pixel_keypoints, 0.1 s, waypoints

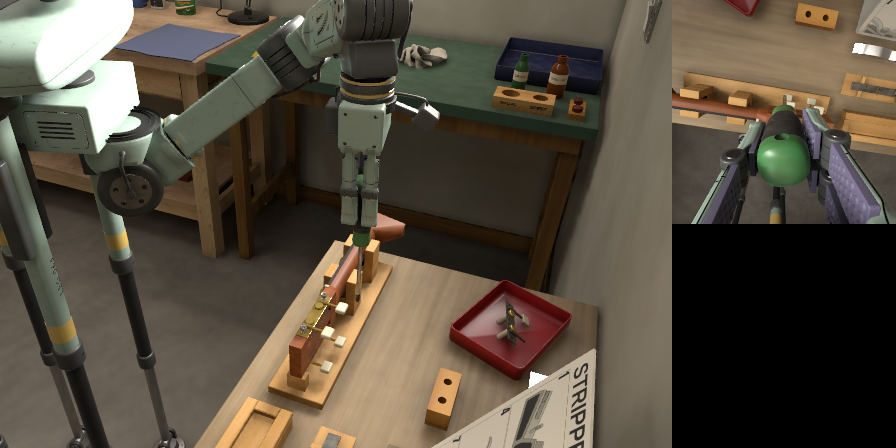R 34 -27 768, -1 84 54, -20 53 -82, 31. Base. Camera 689, 3 -82 -57

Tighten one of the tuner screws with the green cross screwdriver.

R486317503477438495494458511 B500500500
